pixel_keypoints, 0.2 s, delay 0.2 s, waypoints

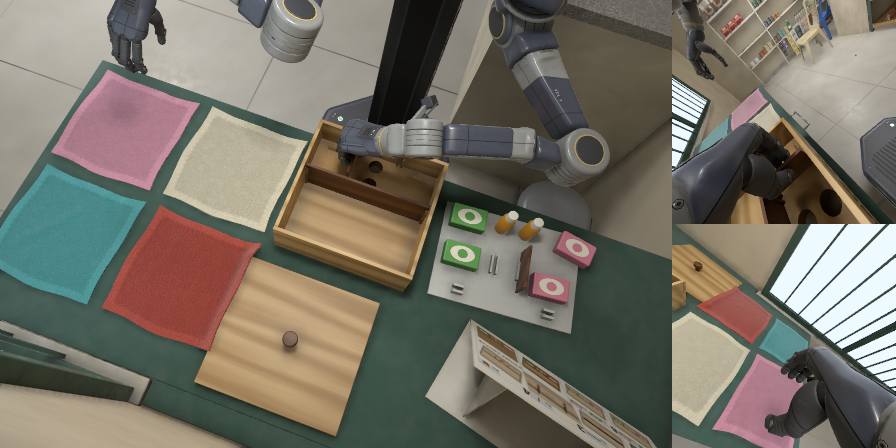R -367 -339 1056, -7 35 93, -40 85 -35, 62, tips 15 8 125, 21 85 125, 4 86 125, -12 86 122, -28 89 109. L 45 -161 1166, -12 31 94, 85 52 -6, 0, tips 15 -38 123, 22 -54 126, 4 -52 125, -12 -49 122, -28 -50 110. Base. Camera 1130, 7 -36 -93

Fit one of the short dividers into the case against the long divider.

R298178500326224499305265501t500500500i500500501m500500500r500500500l500501500 L529354510524398509513388509t498470485i497524488m501507496r501506497l500500500 B500500500
